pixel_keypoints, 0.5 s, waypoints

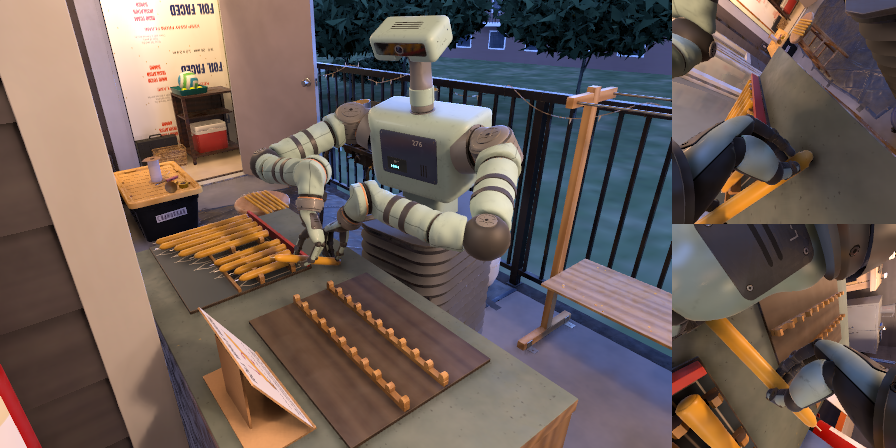R -85 81 1055, -53 78 34, 56 62 -55, 15, tips 13 25 104, 18 53 105, 4 53 105. L -5 82 1148, -7 95 30, 72 25 -64, 8, tips 13 -29 104, 18 -49 105, 4 -51 106. Base. Camera 1468, -4 -90 -44

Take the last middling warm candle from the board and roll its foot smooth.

R486488508459545501463552508t501519493i499487496m500495497 L496478507498547506492544502t499498499i500500501m500502500 B500499502
